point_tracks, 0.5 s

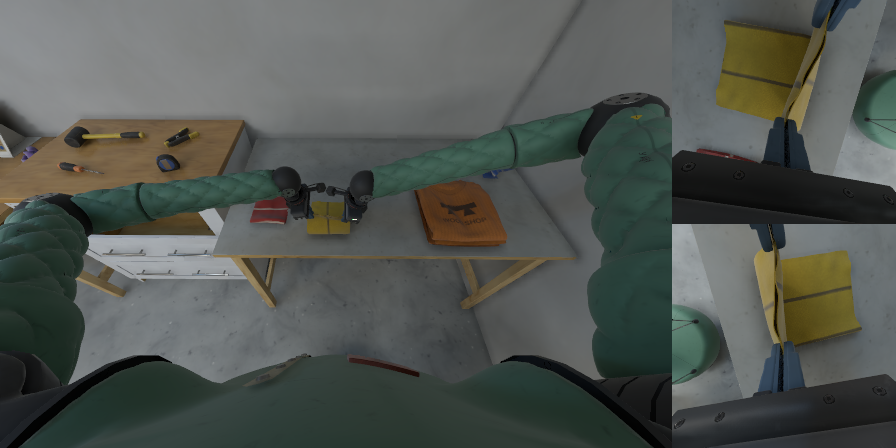R 32 -22 815, -24 41 88, 1 -91 42, 3. L -93 -34 826, 24 41 88, -1 91 -42, 3. Base. Head 0 53. Camera 1553, 0 -60 -80
0: (354.2, 200.7, 0.709)
1: (343.7, 219.8, 0.810)
2: (343.7, 214.2, 0.820)
10: (296.9, 196.9, 0.721)
11: (309.5, 216.4, 0.821)
12: (309.9, 211.0, 0.831)
base: (0.000, 0.000, 0.000)
head: (0.000, 0.919)

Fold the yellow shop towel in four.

0: (354.1, 181.4, 0.748)
1: (344.3, 209.2, 0.825)
2: (344.2, 205.5, 0.839)
10: (299.9, 177.5, 0.761)
11: (310.8, 205.3, 0.837)
12: (311.2, 201.7, 0.852)
head: (-0.001, 0.919)
